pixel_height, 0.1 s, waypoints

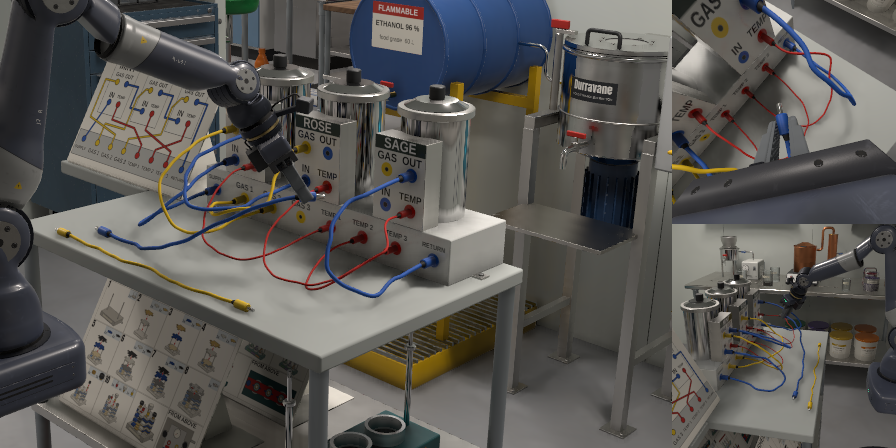R -42 546 1775, 52 85 11, 21 0 -98, 15. Base. Camera 703, 1 32 95, 100 -2 0

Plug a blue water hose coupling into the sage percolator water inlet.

R320187167500466500485 B500500500
